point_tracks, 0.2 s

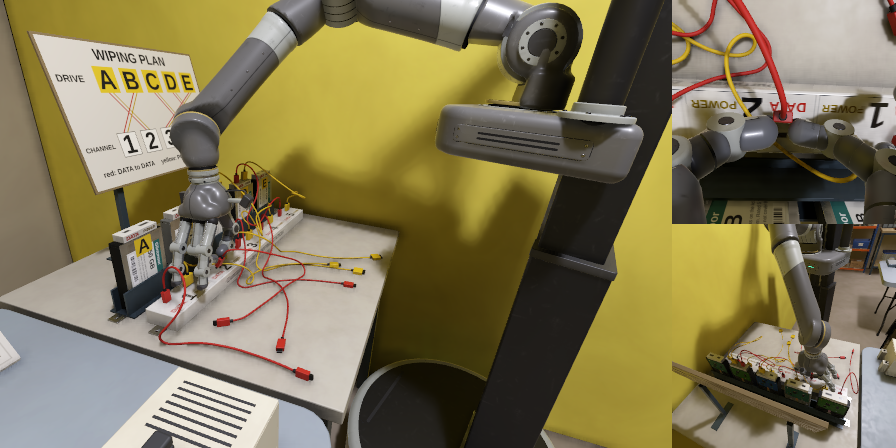R -265 78 743, 3 94 33, -28 32 -90, 7, tips 0 -17 158, 30 94 176, 0 13 160, -30 95 176. Base. Camera 454, 8 -92 -39
0: (208.1, 206.3, 0.704)
1: (220.1, 255.3, 0.755)
2: (212.8, 260.3, 0.731)
3: (0.000, -0.017, 0.158)
4: (0.030, 0.094, 0.176)
5: (0.000, 0.013, 0.160)
6: (-0.030, 0.095, 0.176)
base: (0.000, 0.000, 0.000)

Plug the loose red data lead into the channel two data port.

0: (205.1, 207.6, 0.707)
1: (216.4, 257.0, 0.755)
2: (210.9, 260.8, 0.737)
3: (0.000, -0.004, 0.151)
5: (0.000, -0.006, 0.148)
